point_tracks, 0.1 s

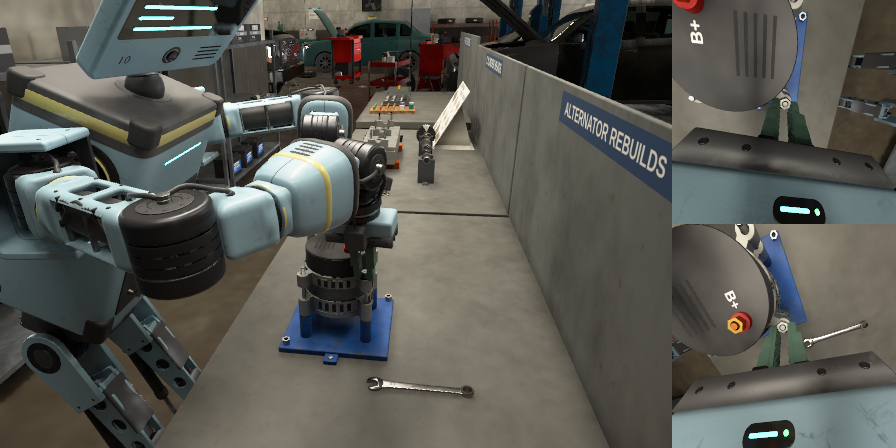R 49 82 842, 9 83 55, 95 9 -30, 12. L -39 29 977, -4 98 19, -95 -10 29, 12. Base. Camera 1397, -2 -92 -38
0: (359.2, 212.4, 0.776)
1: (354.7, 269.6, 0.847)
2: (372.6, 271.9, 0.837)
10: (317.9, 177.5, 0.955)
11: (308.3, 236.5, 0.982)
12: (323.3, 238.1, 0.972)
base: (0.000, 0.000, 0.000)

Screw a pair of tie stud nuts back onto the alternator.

0: (359.5, 213.3, 0.775)
1: (350.8, 269.5, 0.849)
2: (376.9, 273.2, 0.834)
10: (318.3, 178.1, 0.954)
11: (306.2, 236.6, 0.984)
12: (325.8, 239.0, 0.971)
